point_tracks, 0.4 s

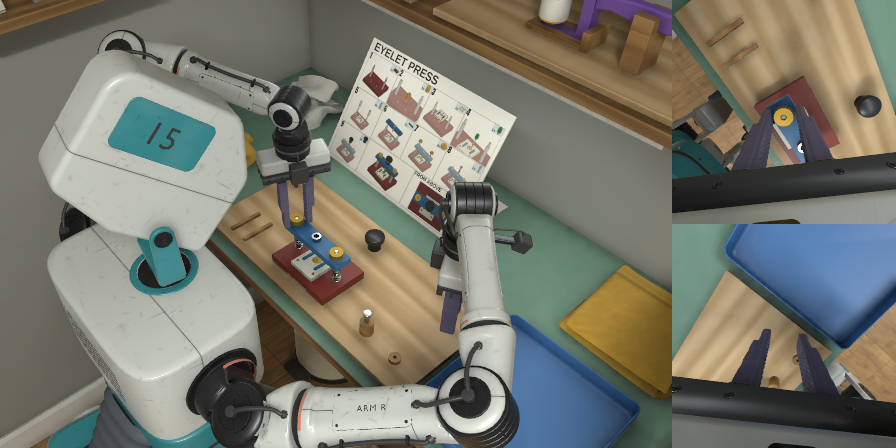R 196 156 1151, 0 72 69, -33 66 -68, 38. L -77 -13 1336, 1 72 69, 95 -23 22, 34. Base. Camera 1031, -1 -72 -69
0: (458.5, 267.2, 1.067)
1: (453.4, 302.2, 1.170)
2: (446.2, 327.6, 1.131)
10: (293.1, 169.4, 1.253)
11: (309.2, 213.3, 1.342)
12: (283.1, 219.3, 1.330)
base: (0.000, 0.000, 0.000)

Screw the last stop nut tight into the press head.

0: (458.4, 267.2, 1.068)
1: (453.3, 302.3, 1.171)
2: (446.1, 327.6, 1.131)
10: (293.1, 169.4, 1.253)
11: (301.0, 215.2, 1.339)
12: (291.3, 217.4, 1.334)
